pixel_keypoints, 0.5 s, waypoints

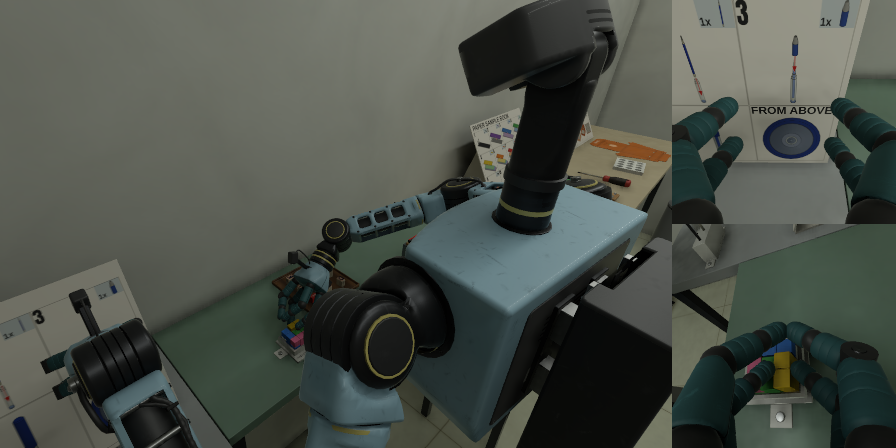R -102 209 876, -48 82 -31, -66 -10 74, 0, tips 19 -4 130, 19 9 130, -19 13 131, -19 -16 131. L -353 193 587, -57 23 79, 72 -33 61, 71, tips 19 44 131, 19 -43 131, -19 -44 131, -19 44 131. Base. Camera 688, 2 -86 -51

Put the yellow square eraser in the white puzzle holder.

R480570500465648470442631529t500462501i500536501m500529500r500473500 L272697500297668502228719498t500500500i500500500m500500500r500500500 B500500500
